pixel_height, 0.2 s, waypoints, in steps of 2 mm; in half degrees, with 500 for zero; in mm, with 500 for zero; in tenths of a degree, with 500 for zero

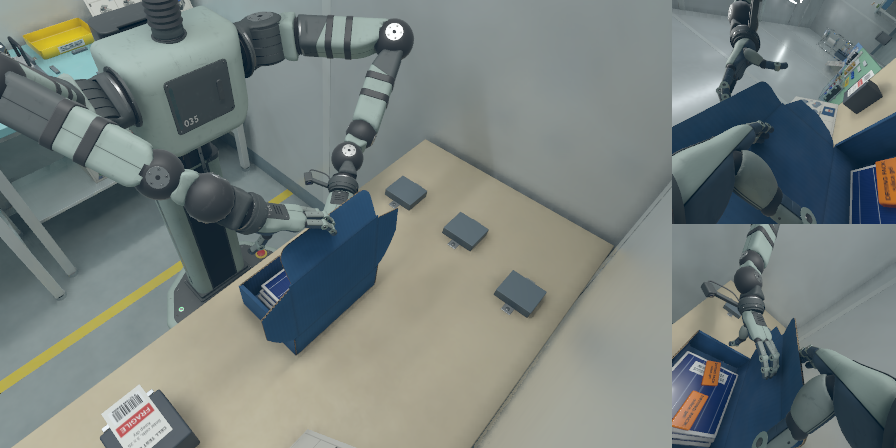R -67 618 482, 11 99 3, 93 -11 36, 81, tips 13 -31 89, 15 111 88, 3 111 91, -11 111 88. L -2 728 554, -8 81 -58, 12 58 80, 81, tips 13 31 89, 18 -110 90, 4 -111 91, -7 -110 88. Base. Camera 1710, 1 76 65, 100 -2 0

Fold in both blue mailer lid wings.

R286238543500499501499t500500500i506498502m500499501r500500500 L329248489502499500500t500500500i500501500m499500501r495498499 B500500500
